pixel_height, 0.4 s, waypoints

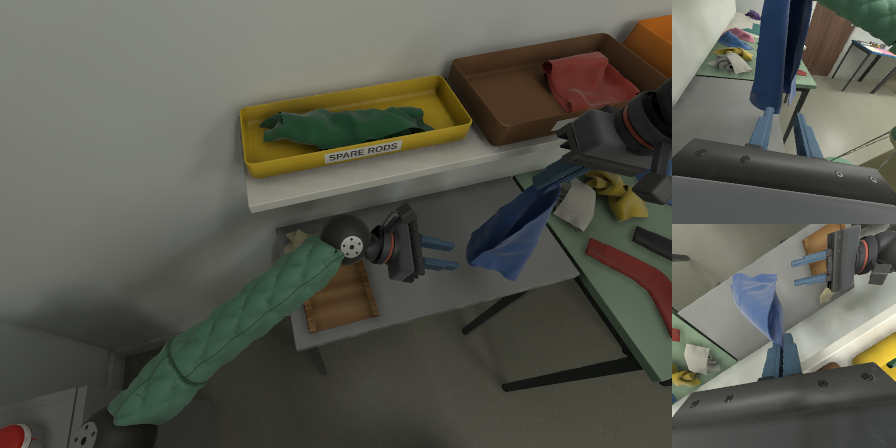R 305 377 305, -28 94 19, -96 -28 0, 2. L 200 549 264, 94 34 0, 0 0 -100, 29. Base. Camera 748, -2 85 52, 100 3 0

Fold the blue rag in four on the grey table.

R544180371500500500498 L463254196500508497497 B500500500
